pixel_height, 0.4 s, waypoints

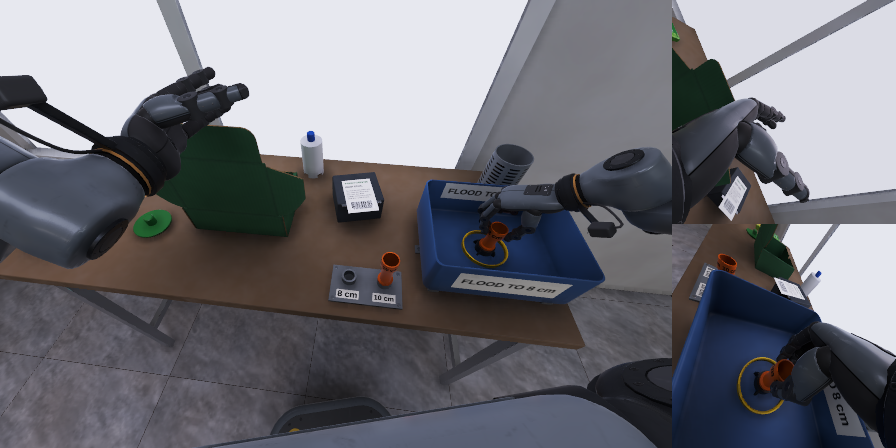R 348 464 352, -1 100 -1, -79 0 61, 28, tips 16 23 123, 25 67 125, 6 67 124, -13 42 57. L -146 161 352, 77 -14 62, 57 -26 -78, 96, tips 17 13 122, 29 -106 123, 6 -107 125, -18 -107 121. Base. Camera 567, 0 78 62, 100 0 0

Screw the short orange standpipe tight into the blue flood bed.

R497229105500477500504t500498500i500503500m500503500r500499500 L221087406 B500500500
